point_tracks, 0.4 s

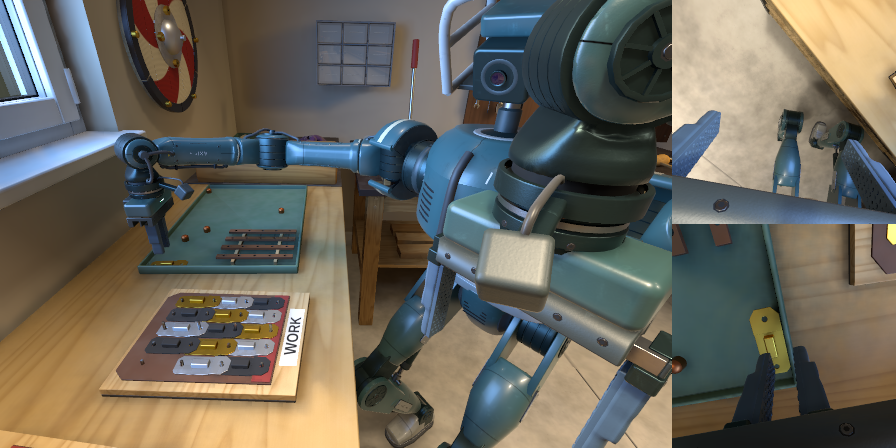R -384 46 725, -2 89 45, 7 45 -89, 19. L 121 107 244, -2 89 46, -58 -39 72, 110. Base. Camera 455, 2 -89 -46
0: (146.9, 193.2, 0.670)
1: (163.7, 239.8, 0.742)
2: (156.6, 248.8, 0.708)
10: (550.3, 224.3, 0.189)
11: (429.1, 316.2, 0.291)
12: (599.3, 444.4, 0.197)
base: (0.000, 0.000, 0.000)

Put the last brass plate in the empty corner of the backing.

0: (149.7, 201.3, 0.696)
1: (165.5, 245.4, 0.768)
2: (158.9, 254.4, 0.734)
10: (550.1, 224.4, 0.189)
11: (429.0, 316.4, 0.291)
12: (599.3, 444.5, 0.197)
